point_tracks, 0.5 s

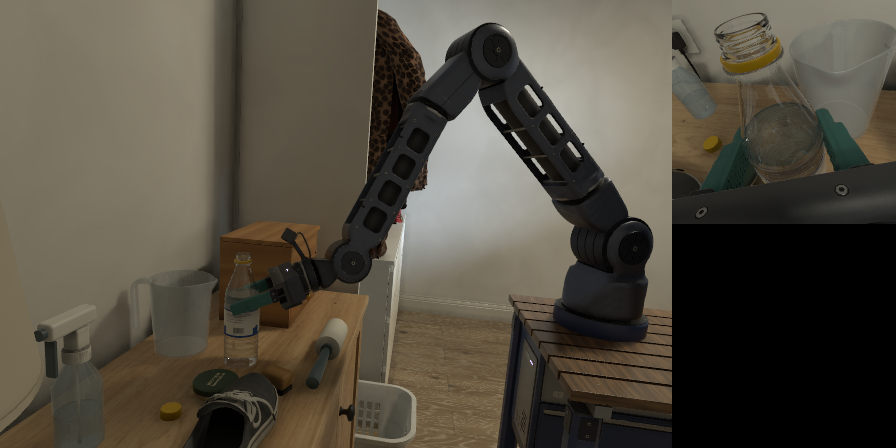R -184 144 831, -93 32 -19, -25 -17 95, 60. Camera 406, 6 -99 -16
0: (296.9, 278.2, 0.854)
1: (237.0, 308.2, 0.793)
2: (235.2, 293.7, 0.869)

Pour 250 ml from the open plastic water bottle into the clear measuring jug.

0: (296.8, 278.3, 0.854)
1: (236.8, 307.7, 0.796)
2: (235.2, 294.3, 0.867)
